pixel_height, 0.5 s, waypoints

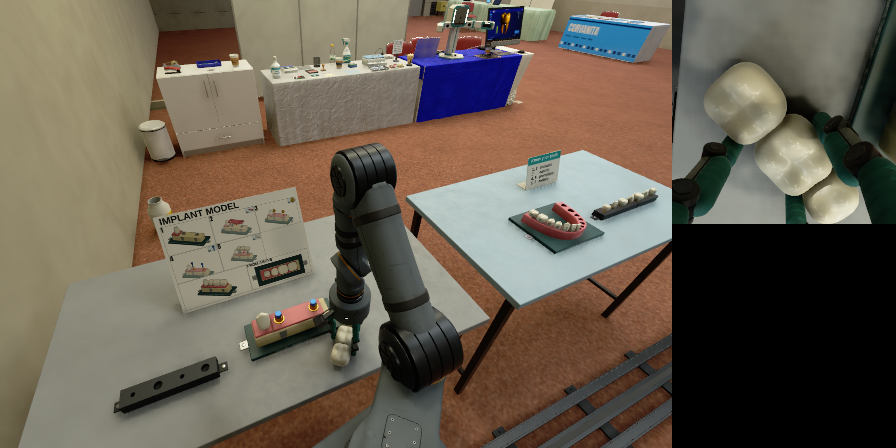R 34 790 456, 0 100 -1, -98 0 20, 66. Base. Camera 811, 0 64 77, 100 0 0

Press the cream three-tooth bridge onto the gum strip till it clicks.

R346327063500490500489 B500500500
